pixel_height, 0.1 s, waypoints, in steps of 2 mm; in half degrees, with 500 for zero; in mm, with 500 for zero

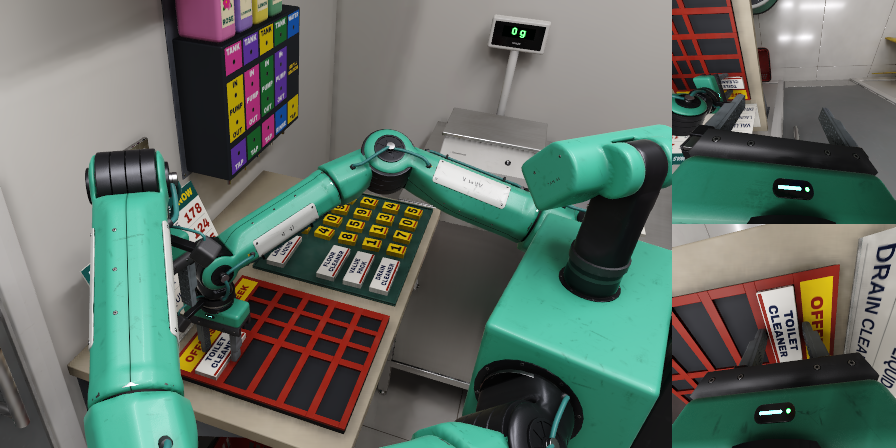R -181 799 746, 0 100 0, -94 0 33, 53. L -210 520 528, 0 100 0, -52 0 -85, 110. Camera 1730, 3 56 83, 100 -5 0

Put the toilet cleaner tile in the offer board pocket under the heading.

R220348465500501500498 L154320606500500500500
